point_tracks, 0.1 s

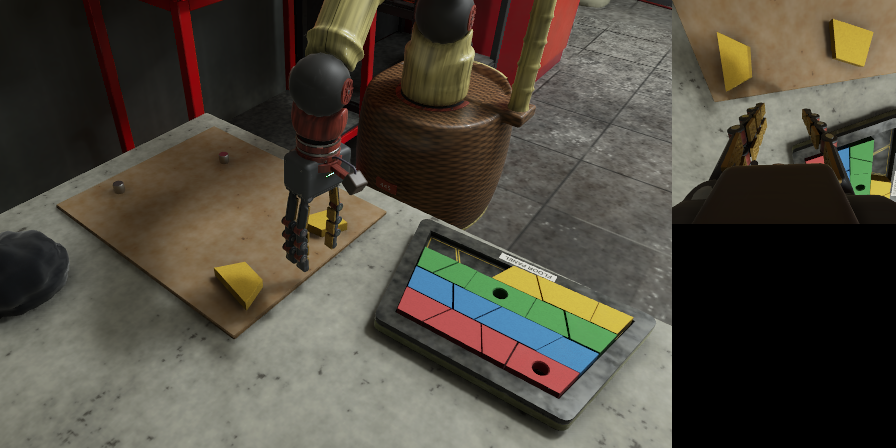R -35 35 907, -5 79 61, 72 -39 57, 60. Base. Camera 709, 2 -77 -64
0: (315.9, 183.3, 0.833)
1: (295.0, 255.2, 0.884)
2: (331.4, 234.9, 0.929)
base: (0.000, 0.000, 0.000)

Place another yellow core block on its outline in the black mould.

0: (278.8, 185.8, 0.835)
1: (259.9, 256.8, 0.887)
2: (298.8, 236.8, 0.931)
